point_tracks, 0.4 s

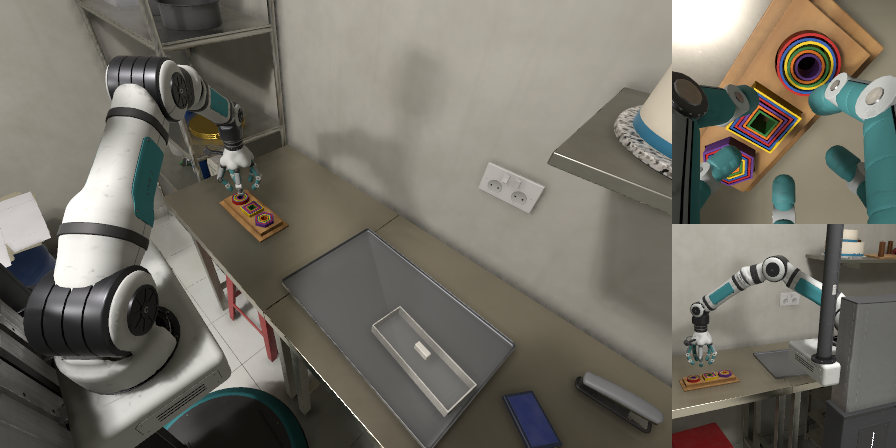R -321 -136 1113, -3 72 70, 90 -29 33, 64, tips 0 -40 146, 38 -12 146, 23 32 146, -23 32 146, -38 -12 146. Base. Camera 1595, 3 -72 -69
0: (235.1, 153.3, 1.030)
1: (229.3, 186.6, 1.099)
2: (253.6, 180.6, 1.127)
3: (0.000, -0.040, 0.146)
4: (0.038, -0.012, 0.146)
5: (0.023, 0.032, 0.146)
6: (-0.023, 0.032, 0.146)
7: (-0.038, -0.012, 0.146)
base: (0.000, 0.000, 0.000)

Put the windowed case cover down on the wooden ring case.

0: (243.0, 157.3, 1.001)
1: (236.7, 191.5, 1.070)
2: (261.3, 185.1, 1.098)
5: (0.024, 0.032, 0.146)
